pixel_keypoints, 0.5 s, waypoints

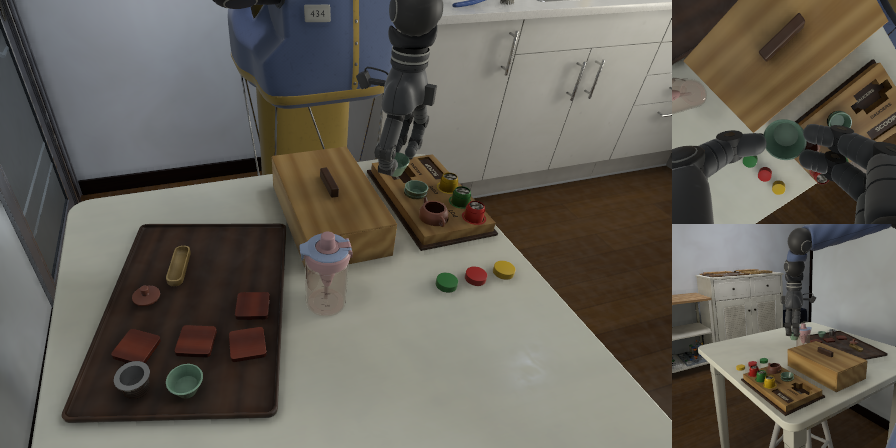R 111 -114 896, -3 79 62, 44 -54 72, 37, tips 0 -31 159, 15 30 160, -15 28 160. Camera 636, 3 -78 -62

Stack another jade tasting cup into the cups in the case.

R589319616578409616585394601t500506498i500495499m500497499
